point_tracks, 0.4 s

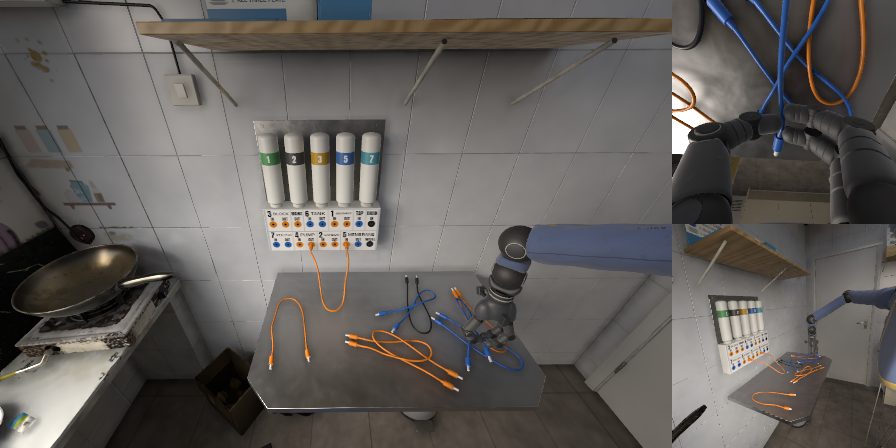R 458 367 774, 0 90 44, 100 0 1, 0, tips 0 -14 160, 15 8 161, -15 9 160. Base. Head 7 31. Camera 780, -1 -86 -51
0: (492.6, 312.2, 0.721)
1: (478.7, 340.7, 0.774)
2: (485.1, 340.6, 0.774)
3: (0.000, -0.014, 0.160)
4: (0.015, 0.008, 0.161)
5: (-0.015, 0.009, 0.160)
base: (0.000, 0.000, 0.000)
head: (0.130, 0.537)

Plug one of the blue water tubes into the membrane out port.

0: (499.2, 287.5, 0.663)
1: (483.7, 320.0, 0.716)
2: (491.0, 320.4, 0.715)
3: (0.000, -0.009, 0.157)
4: (0.015, 0.005, 0.159)
5: (-0.015, 0.007, 0.160)
head: (0.129, 0.538)
